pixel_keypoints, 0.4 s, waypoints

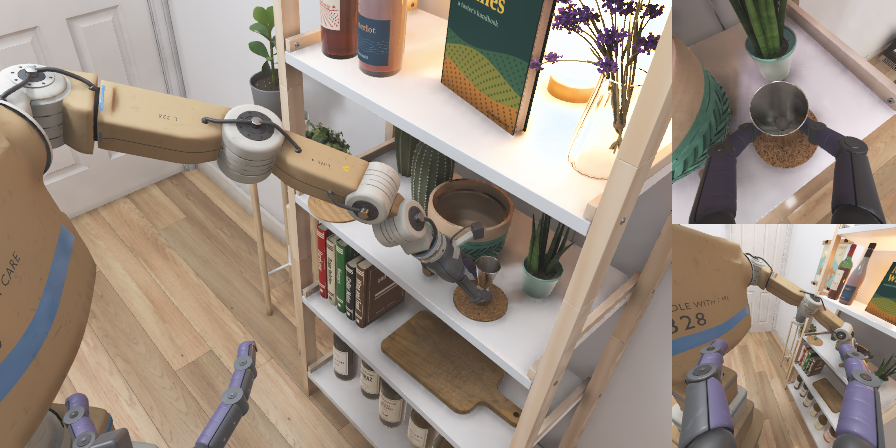R -146 134 497, -22 -51 83, 96 -28 8, 126, tips 0 -74 146, 0 74 147. L 263 110 1057, 69 47 55, 14 66 -73, 30, tips 0 24 146, 0 -23 147. Camera 826, -1 -75 -66

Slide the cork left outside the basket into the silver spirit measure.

R325893500243773500411693500 L601545498645606496635572500t500503500i500497500
